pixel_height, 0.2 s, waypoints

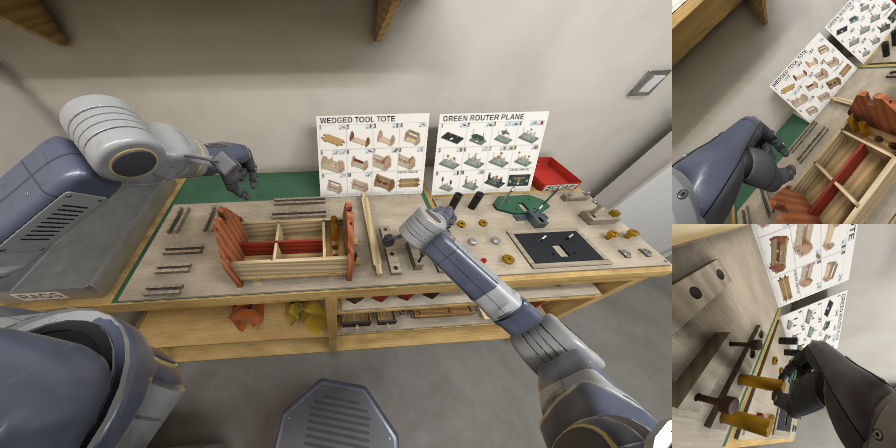R 316 515 408, 67 74 -4, 11 -5 99, 6, tips 16 31 124, 16 59 125, 7 44 66, -10 41 58, -22 40 53. L -184 309 369, 5 98 17, -28 17 -94, 5, tips 15 -32 124, 16 -62 126, 6 -43 74, -10 -41 66, -21 -39 60. Base. Head 9 49. Camera 621, 0 75 66, 100 0 0

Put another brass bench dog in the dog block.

R448225146500500500494t501513497i502487495m500500498r500501499l500501499 L248188313500499500501t499500500i500501500m500499499r500500499l500500500 B500500500
